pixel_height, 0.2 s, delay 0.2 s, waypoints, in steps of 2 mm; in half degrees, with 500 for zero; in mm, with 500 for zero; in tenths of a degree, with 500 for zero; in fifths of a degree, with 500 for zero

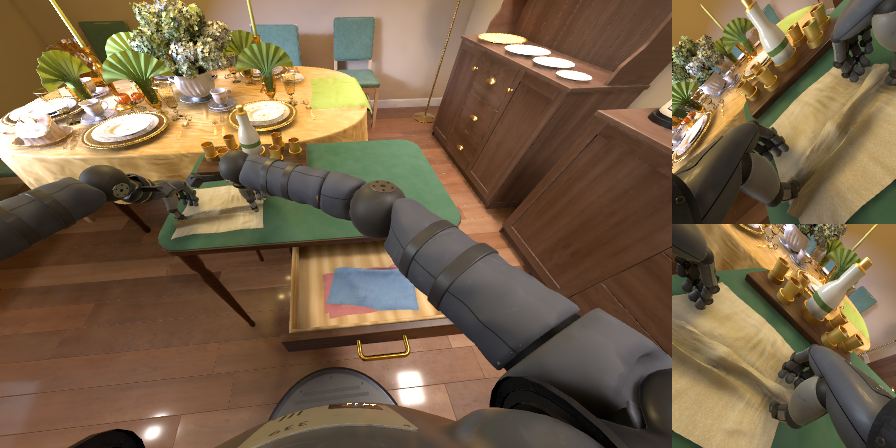R -246 481 492, 0 100 0, -25 0 97, 35, tips 15 22 124, 21 72 125, 4 71 125, -13 72 122, -28 74 109. L -436 480 459, 0 100 4, -6 4 -100, 45, tips 15 -17 125, 21 -77 126, 4 -77 126, -13 -77 122, -28 -79 109. Base. Head -6 50. Camera 1296, 0 76 64, 100 0 0

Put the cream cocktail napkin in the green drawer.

R255201407501500501489t500507500i500495500m500493500r500492500l500493500 L188209407500500500499t500498500i500500500m500500500r500500500l500500500 B500500500 E500500
